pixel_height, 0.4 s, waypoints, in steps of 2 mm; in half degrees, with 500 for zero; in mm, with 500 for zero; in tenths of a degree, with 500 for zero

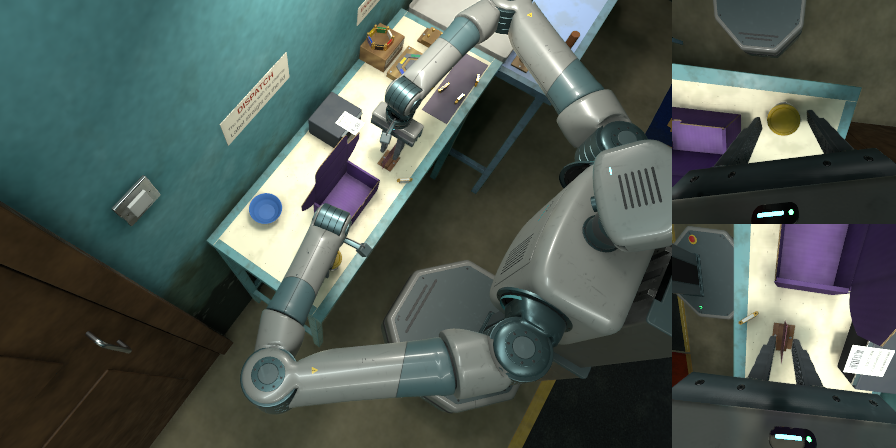R 176 1176 658, 1 100 0, -82 1 58, 30. L 7 1188 346, 0 100 0, -33 0 -94, 84. Base. Camera 2083, 2 94 35, 100 -2 0

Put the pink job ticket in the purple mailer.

R389150453500500501470 L330256447500500500462 B500500500
